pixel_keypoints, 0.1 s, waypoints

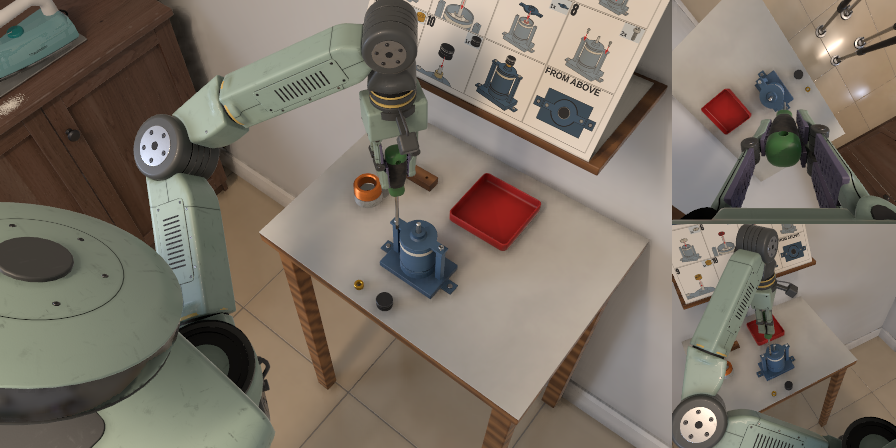R 92 -86 1006, 10 59 80, -97 23 -5, 31. Base. Camera 1064, -10 -58 -81

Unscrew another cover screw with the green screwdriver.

R556317518563405512552397523 B500500500
